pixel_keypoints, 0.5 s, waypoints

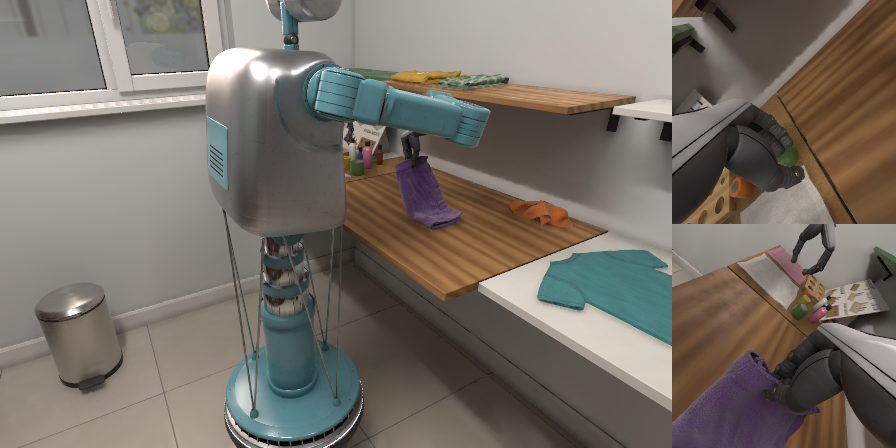R 244 -203 1381, 4 92 39, -41 -34 84, 3, tips 15 29 125, 21 47 125, 4 47 126. L 23 -323 1598, 2 91 41, -87 22 -45, 29, tips 15 -25 124, 21 -69 125, 4 -69 125. Base. Camera 1328, -2 -91 -41

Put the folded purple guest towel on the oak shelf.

R582332463582389469579388464t505542480i496475486m501487492 L505323500t500501500i500499500m500500500 B500500500
